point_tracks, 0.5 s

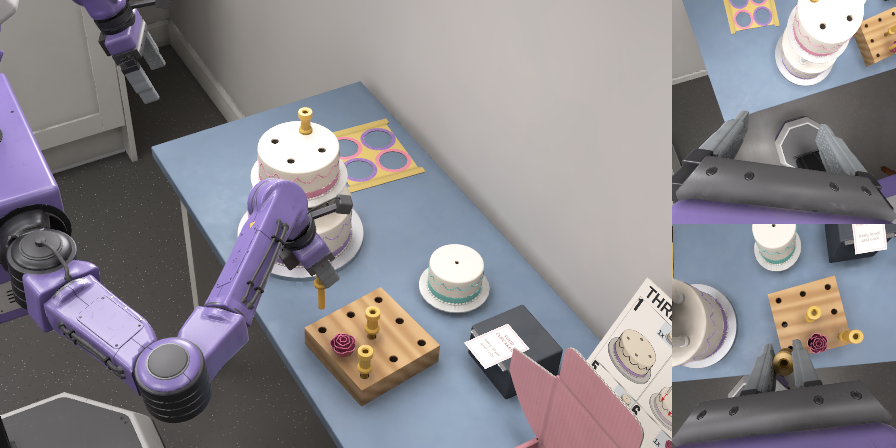R -19 81 1790, 34 53 78, 52 59 -62, 25. L -332 -263 1929, 36 68 64, 1 69 -73, 94. Base. Camera 1474, 1 -72 -69
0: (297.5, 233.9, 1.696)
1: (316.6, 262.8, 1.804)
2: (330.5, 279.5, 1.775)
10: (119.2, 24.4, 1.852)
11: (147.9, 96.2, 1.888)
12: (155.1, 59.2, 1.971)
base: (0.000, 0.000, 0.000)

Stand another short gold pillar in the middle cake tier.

0: (282.4, 148.3, 1.679)
1: (305.2, 186.1, 1.780)
2: (311.9, 192.8, 1.768)
10: (119.5, 24.2, 1.852)
11: (148.1, 96.0, 1.888)
12: (155.2, 59.0, 1.971)
